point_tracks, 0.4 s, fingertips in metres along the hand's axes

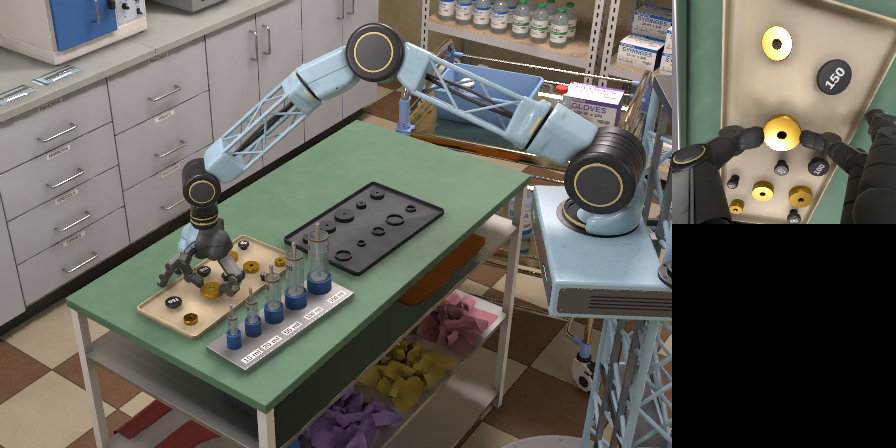R -286 146 2163, 0 85 53, -90 -23 37, 42, tips 0 -36 159, 30 111 167, 0 29 160, -30 107 169. Camera 1300, 0 -85 -53
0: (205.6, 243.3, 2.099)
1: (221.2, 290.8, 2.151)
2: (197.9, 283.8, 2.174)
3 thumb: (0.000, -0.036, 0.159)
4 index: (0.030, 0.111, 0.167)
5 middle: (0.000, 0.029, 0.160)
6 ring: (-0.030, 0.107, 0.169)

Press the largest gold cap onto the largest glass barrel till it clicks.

0: (216.8, 211.2, 2.058)
1: (229.8, 259.6, 2.113)
2: (211.6, 254.5, 2.131)
3 thumb: (0.000, -0.028, 0.156)
4 index: (0.030, 0.099, 0.175)
5 middle: (0.000, 0.019, 0.155)
6 ring: (-0.030, 0.100, 0.173)
